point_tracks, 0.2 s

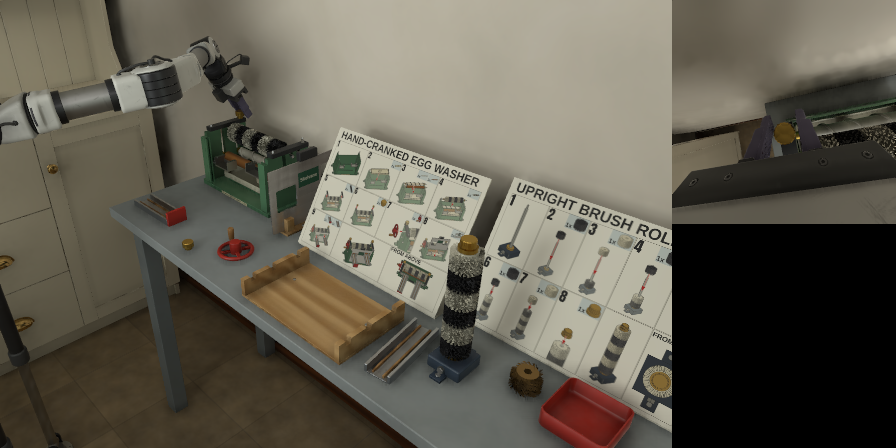R -277 -336 1730, 36 59 73, 70 35 -63, 32. Base. Camera 1529, 0 -87 -49
0: (222.7, 79.8, 1.643)
1: (237.5, 108.7, 1.746)
2: (247.9, 112.6, 1.714)
base: (0.000, 0.000, 0.000)

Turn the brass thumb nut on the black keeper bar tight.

0: (216.7, 80.4, 1.639)
1: (232.1, 109.2, 1.742)
2: (242.4, 113.1, 1.710)
